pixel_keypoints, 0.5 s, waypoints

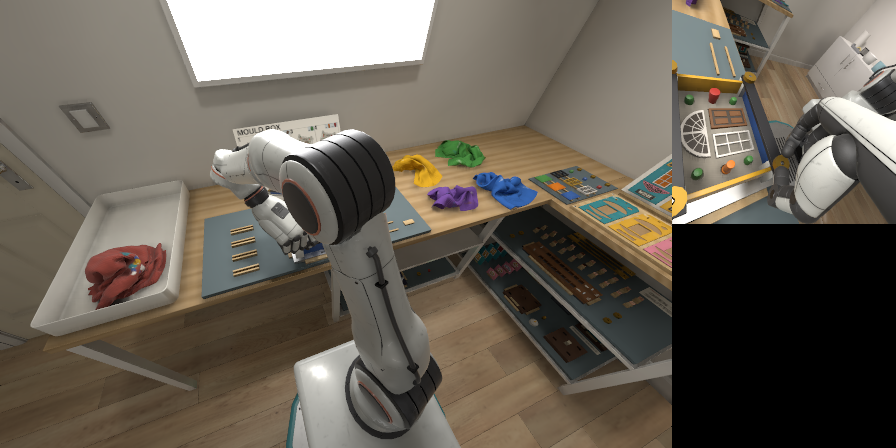R -122 68 733, 0 67 75, 90 32 -29, 7, tips 25 46 154, 26 85 157, 9 64 89, -15 61 79, -31 60 72. Base. Camera 669, 0 -68 -74

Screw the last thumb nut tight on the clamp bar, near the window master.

R455491507460527507459534502t500500500i500500500m500500500r500500500l501499501 B500499500
